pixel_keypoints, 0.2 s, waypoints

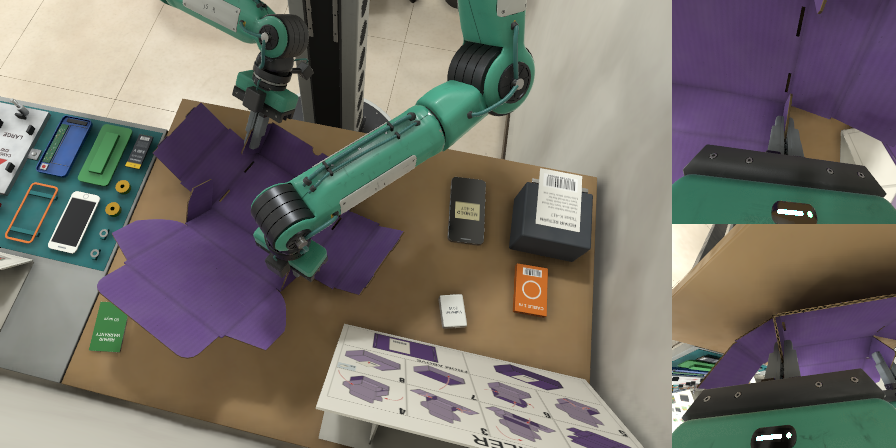R -163 -163 948, -34 77 54, 82 52 -23, 2. L -71 77 855, 0 42 91, 82 52 -24, 2. Base. Camera 876, -2 -38 -93

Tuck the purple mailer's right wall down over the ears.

R419302480407380497414386498 L460508510462564501454557499 B500500500
